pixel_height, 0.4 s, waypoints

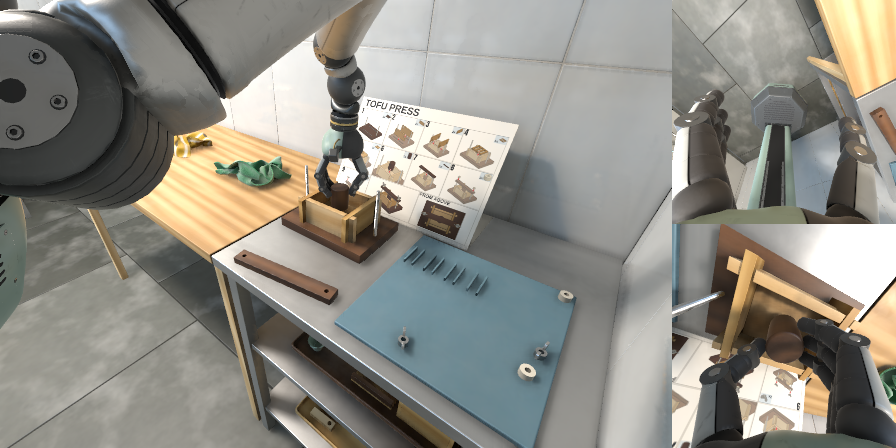R 12 364 704, -4 100 2, -99 -4 16, 40, tips 0 -29 146, 23 24 146, 0 29 147, -23 24 146. L -498 295 584, 0 100 0, 98 0 22, 126, tips 0 76 145, 23 -74 147, 0 -74 147, -23 -74 147. Base. Camera 483, 0 55 83, 100 0 0

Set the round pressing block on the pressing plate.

R339193104500500500484t500504499i500499500m500493498r500499500 L081183189500500500500 B500500500
